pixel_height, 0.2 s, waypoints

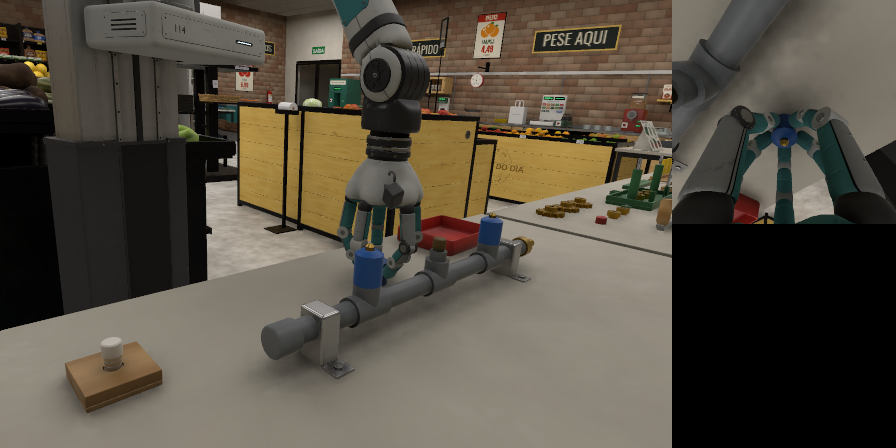R 73 214 594, 0 100 0, -57 0 82, 29, tips 0 -22 147, 22 -7 147, 13 18 147, -13 19 147, -21 -7 147. Camera 243, 1 26 97, 100 -6 0

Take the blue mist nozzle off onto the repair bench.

R377262029500500500506t500496500i503498500m502503500r497503500l496499500
